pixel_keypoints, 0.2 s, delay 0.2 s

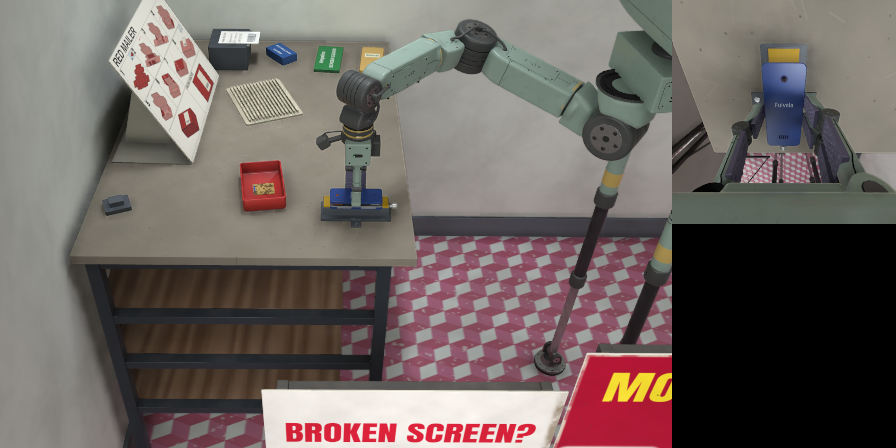R 43 -73 1597, -1 77 64, 0 -64 77, 48. Base. Camera 1034, 1 -76 -64

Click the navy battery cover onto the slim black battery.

R520382501519463503518438499 B500500500
